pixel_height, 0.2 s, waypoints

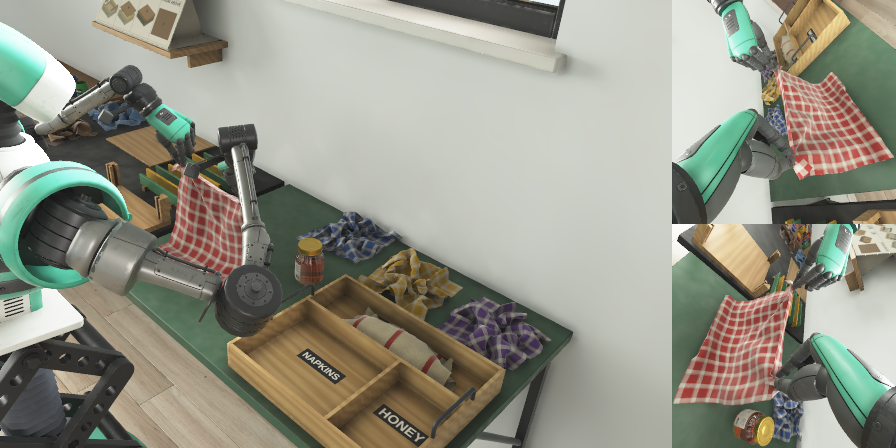R -175 656 1175, 28 95 16, -51 0 86, 0, tips 14 39 125, 16 53 126, 7 45 63, -10 43 56, -22 42 51. L -339 650 1332, 16 95 27, -86 0 51, 0, tips 15 -36 125, 18 -50 125, 6 -45 63, -10 -43 56, -22 -42 51. Base. Camera 888, 2 52 85, 100 -5 0

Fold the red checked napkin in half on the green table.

R235194244499499502500t503520492i504480492m500500500r500500500l501500500 L175156253498501502500t501479492i502518492m500500500r499501500l500500500 B500500500
